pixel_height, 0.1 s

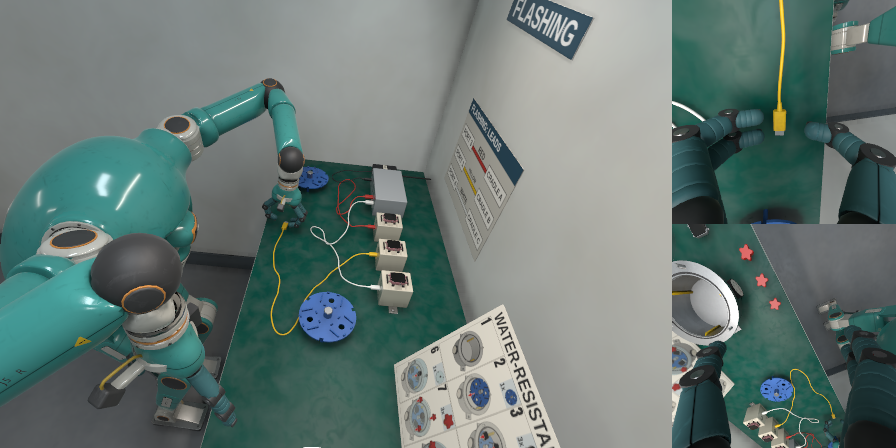R -155 492 207, -1 100 0, -89 0 46, 126, tips 0 -75 146, 12 74 147, -12 74 147. L -94 740 842, -9 100 2, -98 -9 19, 40, tips 0 29 130, 12 -28 131, -12 -28 131. Base. Camera 769, 7 65 75, 99 -10 0

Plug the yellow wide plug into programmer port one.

R184386277i500500500 L283221028500500500491t500495500i500505500m500505500
